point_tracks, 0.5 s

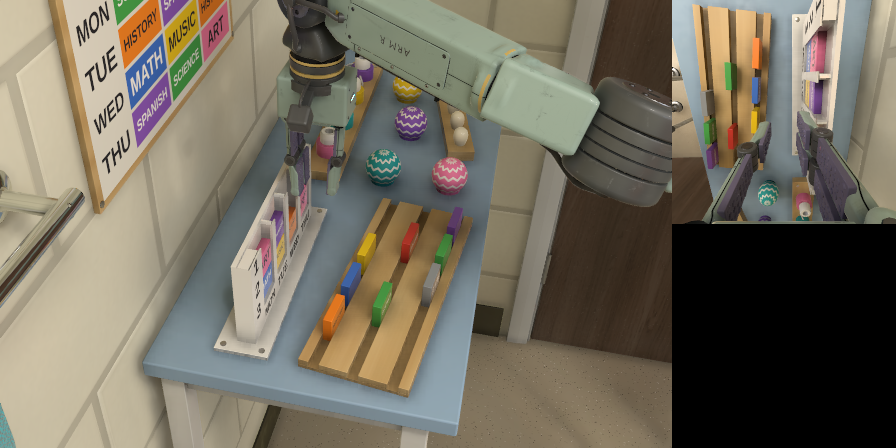R -24 -59 1021, -2 79 62, -97 -17 19, 29. Base. Camera 757, 1 -78 -62
0: (316.2, 91.7, 0.947)
1: (334.5, 179.4, 1.017)
2: (296.8, 173.0, 1.026)
base: (0.000, 0.000, 0.000)

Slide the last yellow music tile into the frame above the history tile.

0: (369.2, 139.0, 1.009)
1: (383.2, 219.0, 1.078)
2: (348.1, 211.1, 1.090)
